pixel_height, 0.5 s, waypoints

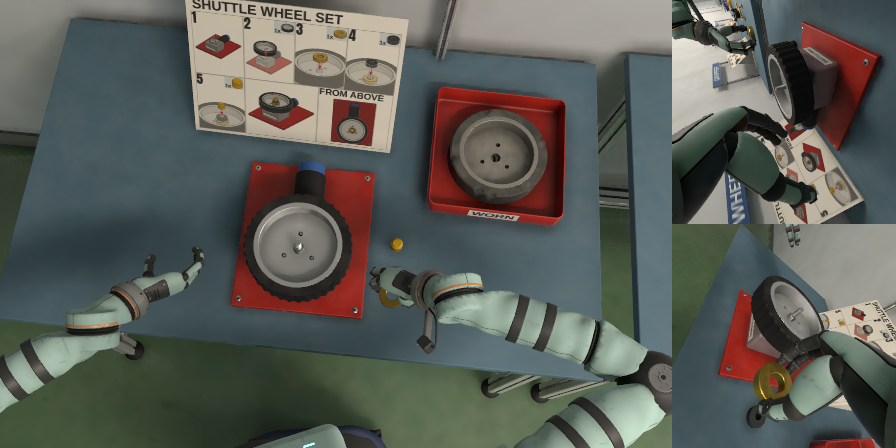R 94 1181 277, 0 100 1, -81 -1 59, 38, tips 12 12 105, 20 63 105, 5 63 105. L -285 1143 332, -6 58 82, -100 0 -8, 63, tips 13 -1 104, 17 -78 105, 4 -77 105. Base. Camera 1324, 0 95 33, 100 0 0

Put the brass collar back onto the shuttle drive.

R302239169500500500485t501519497i499490498m500492498 L173256181501501500501t500500500i500500500m500500500 B500500500
